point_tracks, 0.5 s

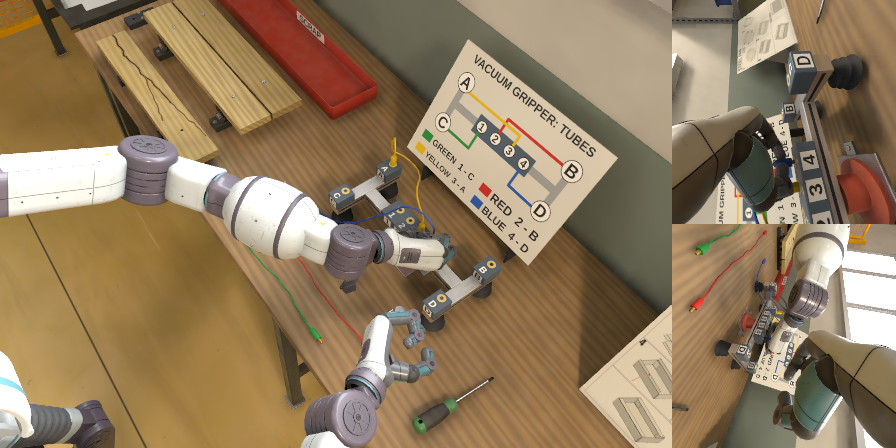R 163 204 1065, 88 1 48, -25 -84 48, 9, tips 24 37 134, 26 79 135, 9 54 93. L 212 26 1317, 39 -35 85, -91 -28 30, 0, tips 24 -43 133, 27 -70 135, 9 -56 78. Camera 1229, 0 -56 -83
0: (369.8, 345.4, 1.007)
1: (430.8, 347.4, 1.058)
2: (425.3, 331.7, 1.072)
3: (0.024, 0.037, 0.134)
4: (0.026, 0.079, 0.135)
5: (0.009, 0.054, 0.093)
10: (417.6, 257.3, 1.215)
11: (428.4, 233.7, 1.320)
12: (437.3, 236.4, 1.314)
13: (0.024, -0.043, 0.133)
14: (0.027, -0.070, 0.135)
15: (0.009, -0.056, 0.078)

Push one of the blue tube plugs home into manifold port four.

0: (370.4, 345.2, 1.008)
1: (431.4, 347.4, 1.058)
2: (425.8, 331.5, 1.073)
4: (0.026, 0.079, 0.136)
5: (0.009, 0.054, 0.092)
10: (416.7, 260.0, 1.227)
11: (427.4, 236.5, 1.332)
12: (436.2, 239.1, 1.326)
13: (0.028, -0.059, 0.125)
14: (0.030, -0.055, 0.126)
15: (0.009, -0.056, 0.079)
